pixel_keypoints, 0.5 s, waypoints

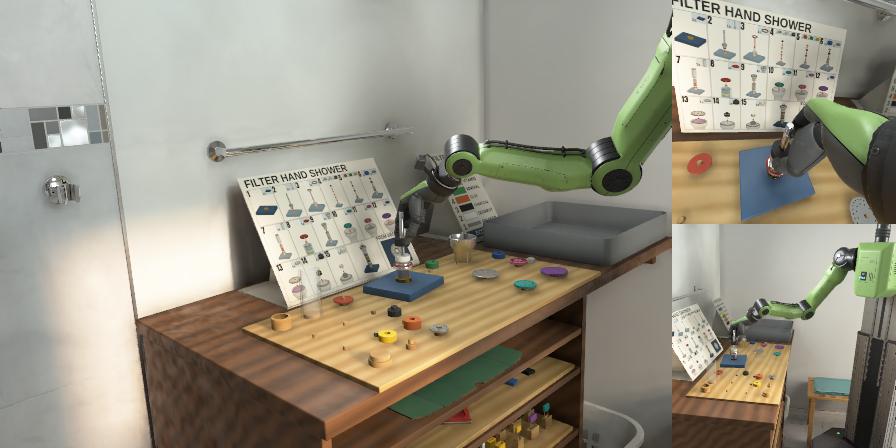R 142 30 1278, -30 95 8, -30 -18 94, 15, tips 15 26 124, 15 67 125, 7 45 63, -10 43 56. Base. Camera 427, -6 -98 -21

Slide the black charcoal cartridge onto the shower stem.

R582455505567536509564533498t502514497i502485496m500500500r500500500 B500500500
